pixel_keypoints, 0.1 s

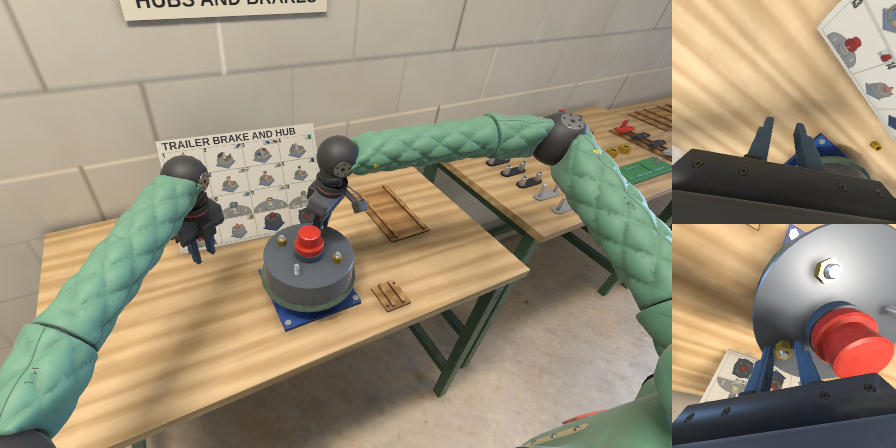R -39 6 912, -20 69 70, -45 57 -69, 29. L -305 67 863, -6 75 66, 57 -51 64, 29. Base. Camera 757, 6 -75 -66

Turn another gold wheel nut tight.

R488444504488494500478511500 L358482501
